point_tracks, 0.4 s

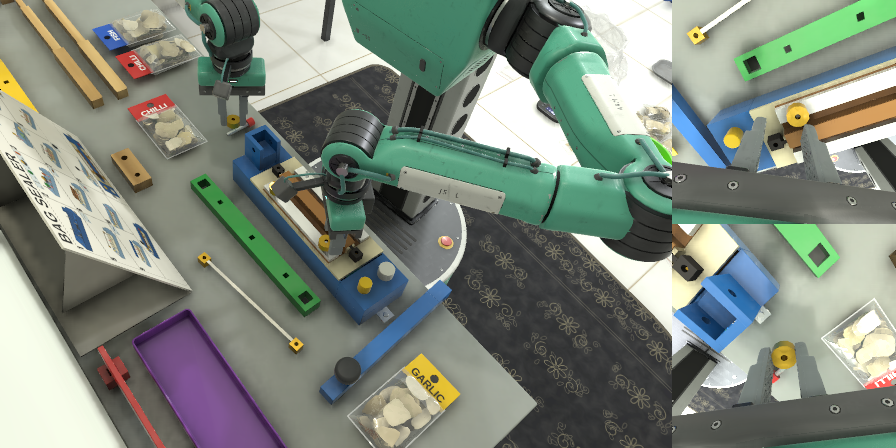R -190 -196 1041, -12 58 80, -98 3 -18, 23. L -4 20 898, -12 58 80, -14 -81 57, 36. Base. Camera 854, 13 -58 -80
0: (230.6, 64.1, 0.945)
1: (244.0, 116.8, 1.045)
2: (220.3, 116.8, 1.037)
10: (342.9, 187.5, 0.802)
11: (330.2, 221.0, 0.914)
12: (335.2, 250.1, 0.882)
base: (0.000, 0.000, 0.000)

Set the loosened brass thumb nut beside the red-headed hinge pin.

0: (224.5, 92.1, 1.005)
1: (231.3, 140.0, 1.102)
2: (221.0, 138.7, 1.101)
10: (334.7, 192.8, 0.834)
11: (324.5, 224.4, 0.947)
12: (327.0, 252.7, 0.914)
base: (0.000, 0.000, -0.001)
